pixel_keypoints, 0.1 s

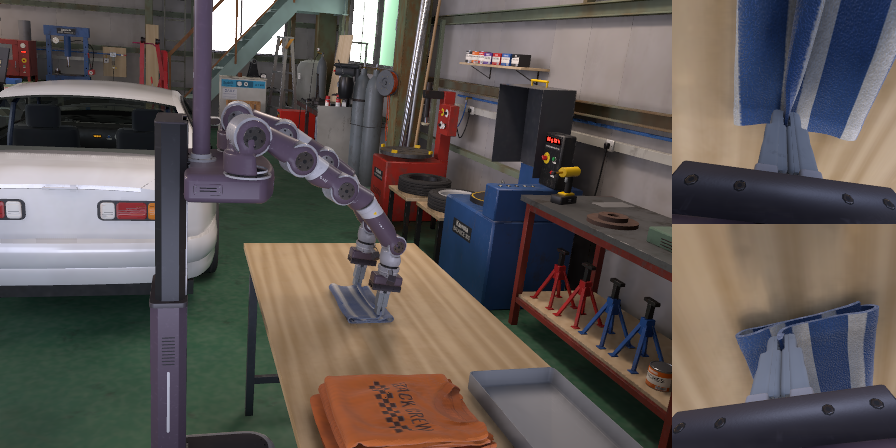R 140 277 2012, -19 96 21, -96 -13 -26, 5. L 76 207 2235, -20 95 24, -95 -13 -27, 5. Base. Camera 1654, 7 -96 -27

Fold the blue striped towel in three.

R549575499550628501537627499 L526540500515586499526587502 B500500500
